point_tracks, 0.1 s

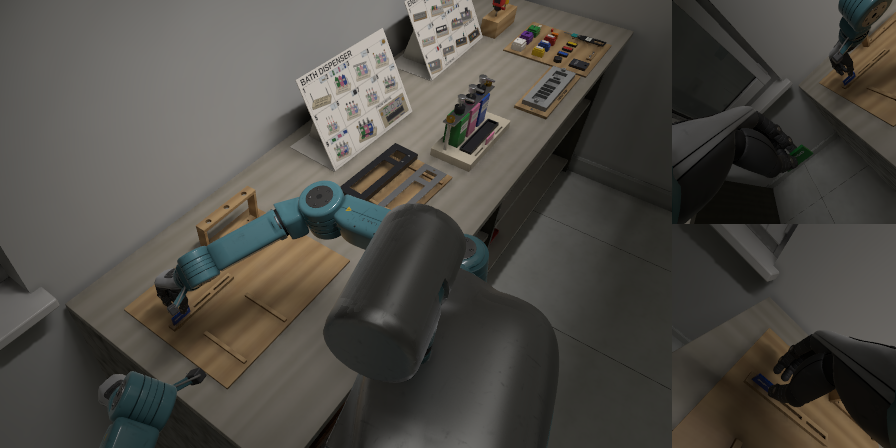R -367 190 1309, 1 71 71, -80 -42 43, 16, tips 15 31 125, 24 63 126, 6 62 126. L -333 320 936, -1 70 71, 81 42 -40, 0, tips 15 -38 124, 25 -53 126, 6 -54 125. Base. Camera 1139, 1 -70 -72
0: (165.4, 271.4, 1.224)
1: (182.2, 308.6, 1.301)
2: (171.5, 301.2, 1.316)
3: (0.015, 0.031, 0.125)
4: (0.024, 0.063, 0.126)
5: (0.006, 0.062, 0.126)
10: (115.3, 379.7, 0.850)
11: (138.9, 419.3, 0.932)
12: (130.7, 412.5, 0.940)
13: (0.015, -0.038, 0.124)
14: (0.025, -0.053, 0.126)
15: (0.006, -0.054, 0.125)
base: (0.000, 0.000, 0.000)

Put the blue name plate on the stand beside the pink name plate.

0: (165.7, 272.4, 1.226)
1: (182.4, 309.5, 1.303)
2: (171.8, 302.0, 1.319)
10: (115.0, 379.9, 0.850)
11: (138.8, 419.3, 0.932)
12: (130.7, 412.6, 0.940)
13: (0.016, -0.046, 0.122)
14: (0.024, -0.050, 0.124)
15: (0.006, -0.051, 0.123)
